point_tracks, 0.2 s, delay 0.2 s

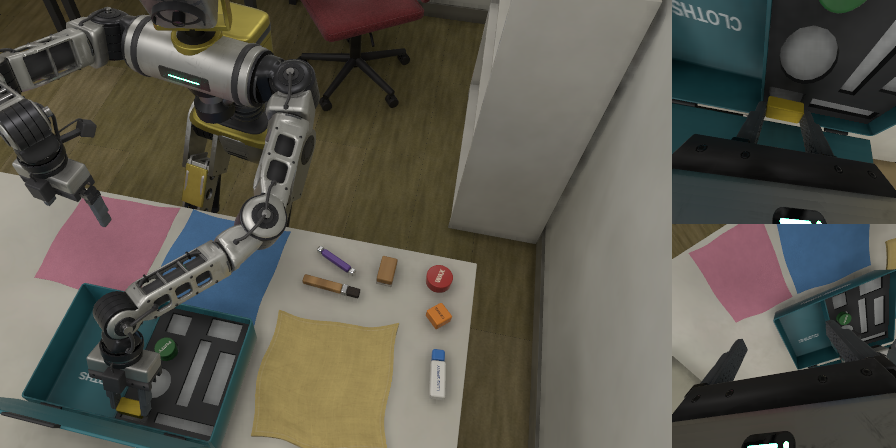R -461 -28 1020, 0 57 82, 92 32 -22, 110. L -369 323 1033, -9 85 52, 97 18 -14, 47. Base. Camera 1132, 0 -57 -82
0: (47.0, 162.8, 0.922)
1: (45.5, 195.9, 1.035)
2: (105.6, 218.8, 1.006)
10: (122.5, 354.3, 0.970)
11: (147.0, 407.3, 1.028)
12: (112.4, 398.8, 1.037)
base: (0.000, 0.000, 0.000)

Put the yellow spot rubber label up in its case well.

0: (46.8, 162.9, 0.922)
1: (45.3, 195.9, 1.035)
2: (105.4, 218.9, 1.006)
10: (124.2, 356.7, 0.976)
11: (147.1, 408.4, 1.036)
12: (114.9, 400.7, 1.044)
